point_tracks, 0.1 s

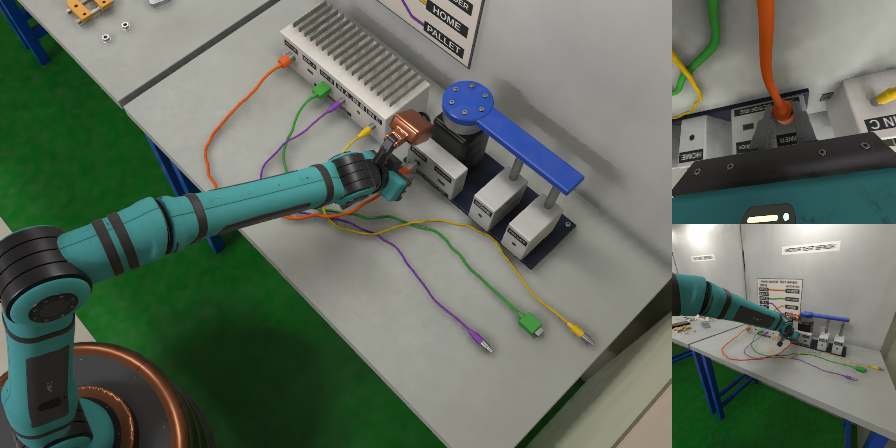R 144 -108 1413, 54 -10 83, -68 -64 36, 25. Camera 1261, -3 -46 -89
0: (374.7, 175.1, 1.313)
1: (409.8, 179.1, 1.405)
2: (394.9, 166.3, 1.421)

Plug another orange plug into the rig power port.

0: (377.6, 172.7, 1.315)
1: (408.4, 173.2, 1.411)
2: (401.6, 167.4, 1.419)
